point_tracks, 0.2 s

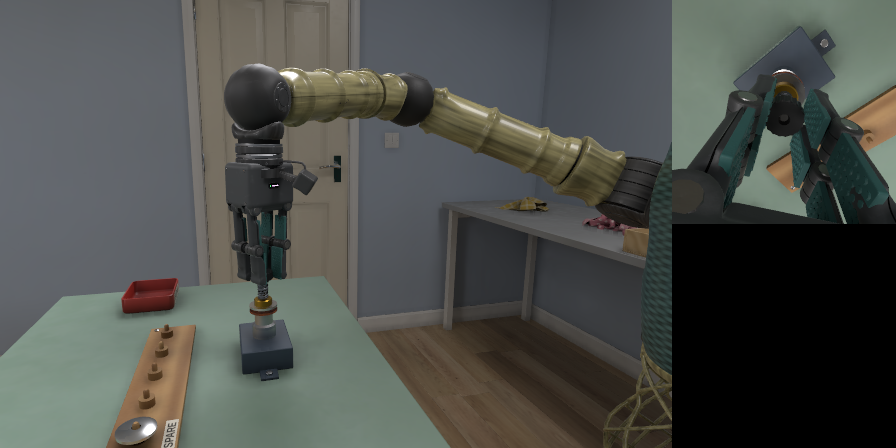R -106 60 612, -1 98 19, -65 14 -75, 24. Camera 313, 0 -98 -19
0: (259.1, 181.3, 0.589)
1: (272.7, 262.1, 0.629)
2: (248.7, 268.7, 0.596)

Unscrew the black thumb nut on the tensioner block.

0: (259.0, 180.9, 0.589)
1: (266.8, 261.6, 0.629)
2: (256.1, 268.5, 0.596)
